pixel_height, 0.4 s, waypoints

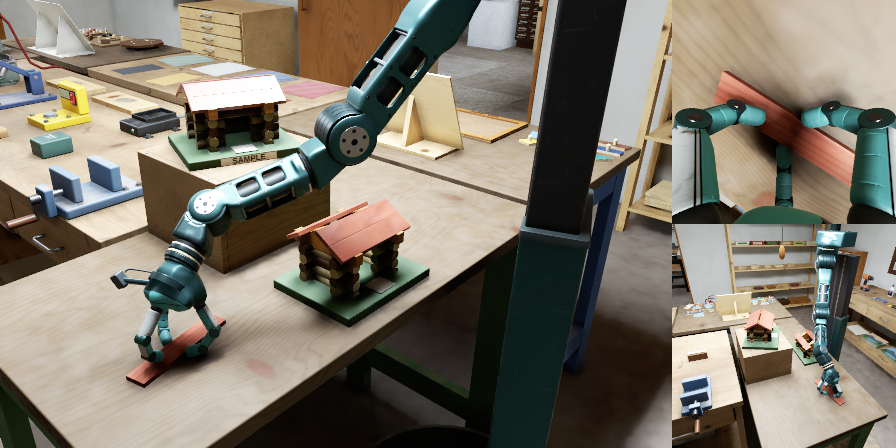R -270 644 827, -12 97 -21, 49 24 84, 44, tips 0 -31 139, 25 15 136, -27 16 137. Base. Camera 648, 0 44 90, 100 -1 0

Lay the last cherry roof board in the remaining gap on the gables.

R170349011500500500485t500500501i494497498m507495497 B500500500
